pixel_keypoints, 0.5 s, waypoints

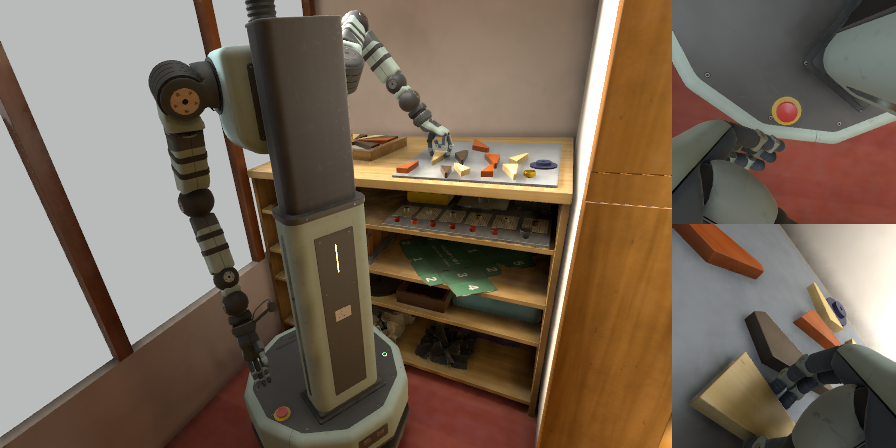R 352 -241 1226, 11 91 40, 85 11 -51, 34, tips 12 14 104, 20 62 105, 5 59 106, -9 34 56. L -183 392 956, 52 62 -58, 11 -73 -68, 81, tips 13 10 103, 18 -89 104, 3 -90 105, -11 -90 102. Base. Camera 1144, -10 -91 -40

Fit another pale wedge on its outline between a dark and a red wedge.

R599316491594371488604371494t501515498i499492499m500496498r500500497 B500500500
